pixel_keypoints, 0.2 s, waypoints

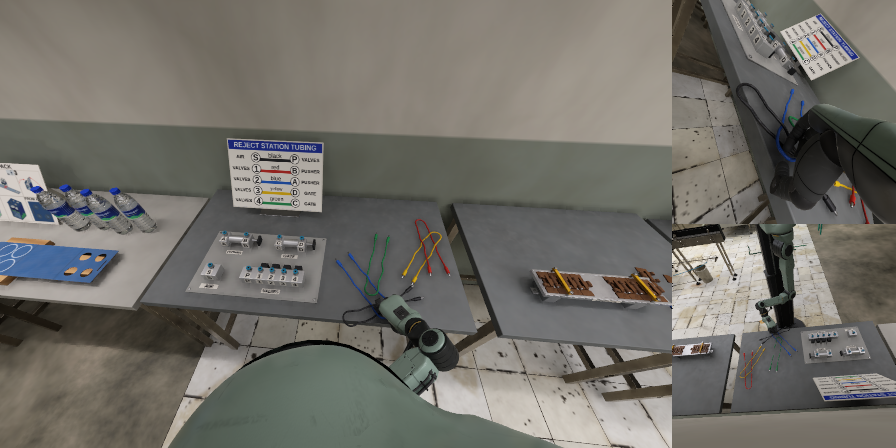R 183 324 780, 10 47 87, -52 -72 45, 9, tips 22 36 129, 24 76 131, 8 52 90, -13 48 80. Base. Head -15 48. Camera 799, 0 -67 -74

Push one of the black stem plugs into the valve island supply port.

R555630500553641503550633497t500501500i500499500m500500500r500500500 B500500500
